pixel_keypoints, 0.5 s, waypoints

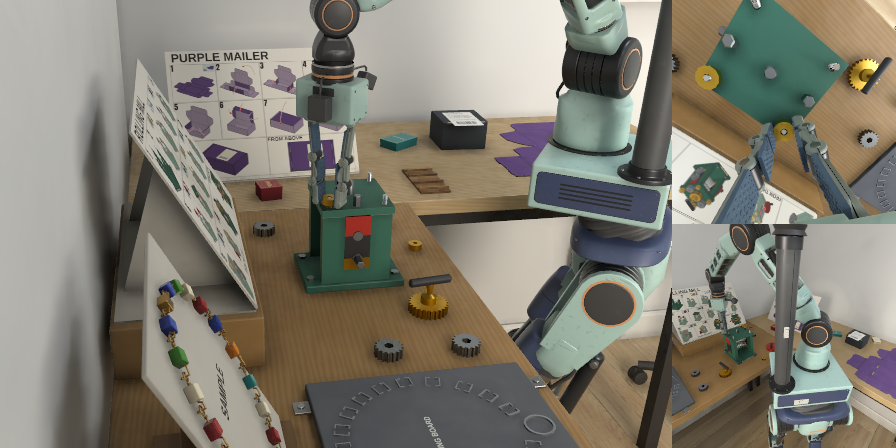R -10 -51 1242, -3 91 41, 90 20 -39, 24. Base. Camera 633, 3 -91 -41

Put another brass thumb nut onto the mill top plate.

R495344500477448502509457498 B500500500
